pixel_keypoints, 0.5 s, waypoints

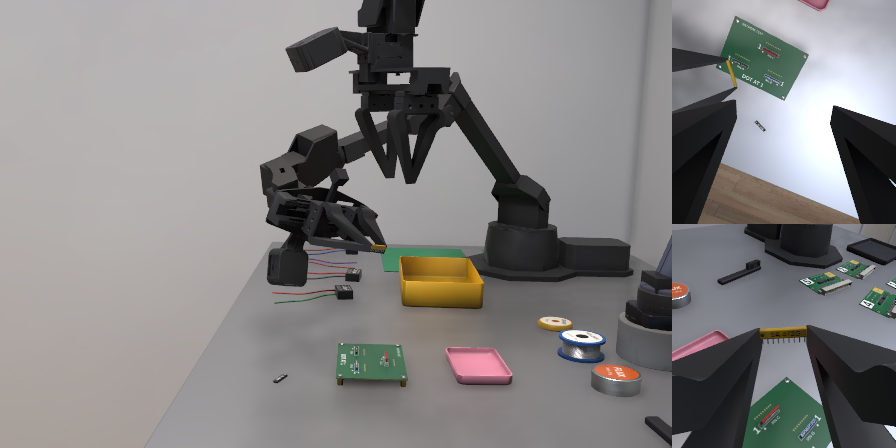R 39 26 796, 58 42 -70, -73 -10 -67, 22. L 63 -56 730, 1 98 19, 37 18 -91, 46. Camera 289, 2 -99 -16

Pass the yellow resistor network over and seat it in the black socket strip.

R494490491560524462536529477 L558254535572430532541420533
